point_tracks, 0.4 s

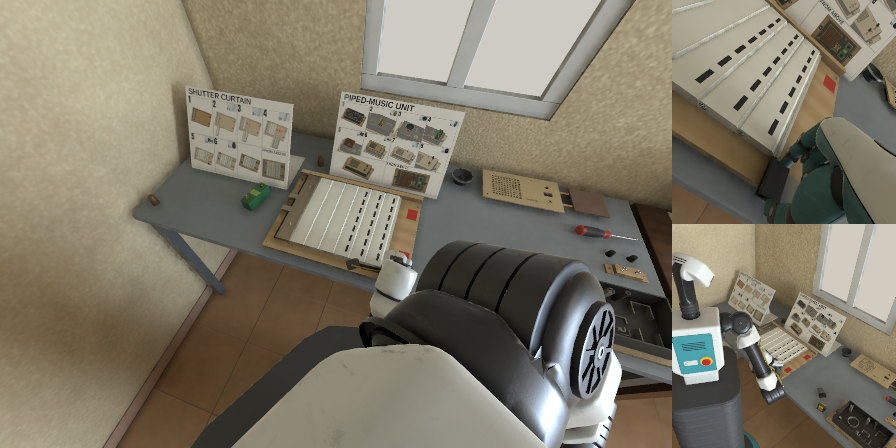R 145 152 794, -1 61 79, 30 -75 58, 21, tips 14 22 124, 15 72 125, 6 45 62, -10 43 56, -22 42 51. Base. Head -42 54. Camera 1542, 0 -59 -81
0: (391.4, 253.5, 0.699)
1: (383.0, 280.9, 0.782)
2: (385.8, 268.8, 0.806)
3: (0.014, 0.022, 0.124)
4: (0.015, 0.072, 0.125)
5: (0.006, 0.045, 0.062)
6: (-0.010, 0.043, 0.056)
7: (-0.022, 0.042, 0.051)
base: (0.000, 0.000, 0.000)
head: (-0.732, 0.944)

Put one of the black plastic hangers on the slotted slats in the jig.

0: (392.3, 249.9, 0.708)
1: (384.3, 275.1, 0.795)
2: (386.0, 267.5, 0.810)
3: (0.017, 0.040, 0.120)
4: (0.017, 0.054, 0.121)
